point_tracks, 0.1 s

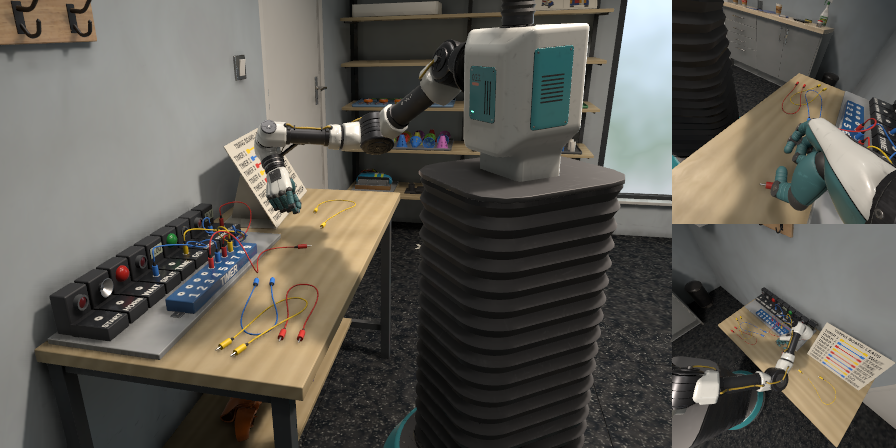R -103 -32 1498, 45 85 28, -5 33 -94, 11, tips 17 29 106, 18 65 107, 6 43 74, -10 40 66, -22 39 60. Base. Camera 1307, -3 -94 -34
0: (277.8, 174.1, 1.465)
1: (298.9, 209.9, 1.513)
2: (297.7, 213.3, 1.484)
3: (0.017, 0.029, 0.106)
4: (0.018, 0.065, 0.107)
5: (0.006, 0.043, 0.074)
6: (-0.010, 0.040, 0.066)
7: (-0.022, 0.039, 0.060)
base: (0.000, 0.000, 0.000)

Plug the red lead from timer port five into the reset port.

0: (277.7, 174.1, 1.464)
1: (298.8, 209.9, 1.512)
2: (297.6, 213.3, 1.483)
3: (0.017, 0.028, 0.106)
5: (0.006, 0.044, 0.074)
7: (-0.021, 0.039, 0.060)
base: (-0.007, -0.025, 0.046)
